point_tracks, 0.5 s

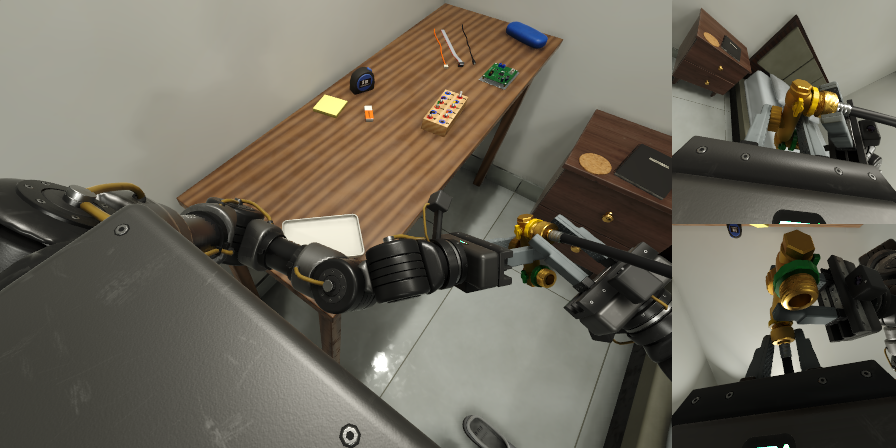R 284 14 468, -61 -68 40, -77 63 -10, 30. L 279 35 522, 96 -13 26, 28 20 -94, 36. Camera 645, 0 -59 -81
0: (636.7, 303.7, 0.419)
1: (563.3, 221.5, 0.470)
2: (536.5, 245.6, 0.465)
10: (453.8, 259.8, 0.490)
11: (540.2, 251.9, 0.496)
12: (510.4, 241.9, 0.548)

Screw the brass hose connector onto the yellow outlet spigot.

0: (591.5, 322.6, 0.403)
1: (555.8, 233.8, 0.472)
2: (543.9, 231.7, 0.465)
10: (453.8, 259.3, 0.491)
11: (530.0, 247.7, 0.512)
12: (519.4, 244.2, 0.531)
